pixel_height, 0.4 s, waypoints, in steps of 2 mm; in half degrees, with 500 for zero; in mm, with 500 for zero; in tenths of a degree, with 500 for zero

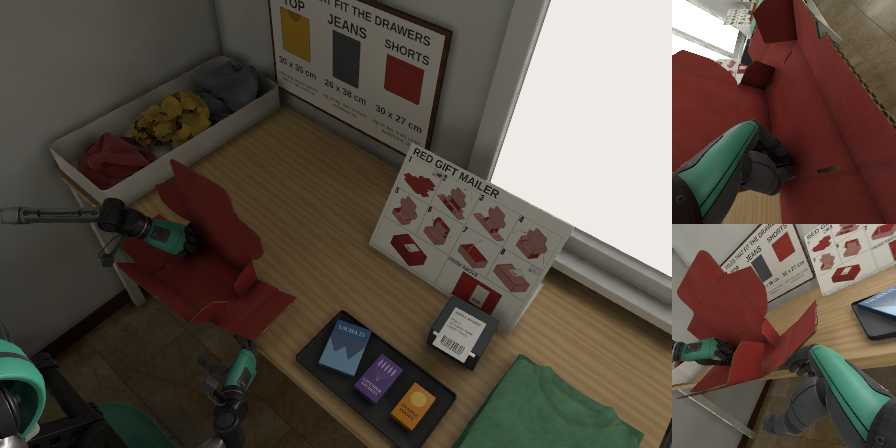R -254 1043 535, -65 39 65, 69 -3 72, 78, tips 15 1 124, 20 96 125, 4 92 125, -12 93 122, -28 94 107. L -389 1052 810, 15 90 40, -95 1 33, 0, tips 15 -37 123, 21 -49 125, 5 -50 124, -12 -50 120, -27 -57 108. Base. Camera 1854, 1 76 65, 100 -1 0

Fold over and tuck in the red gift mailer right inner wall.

R219336412489493468511t500494500i502506500m500506500r500506500l500505497 L184254396499500501500t506462478i498521488m500509494r500502499l500500500 B500500500
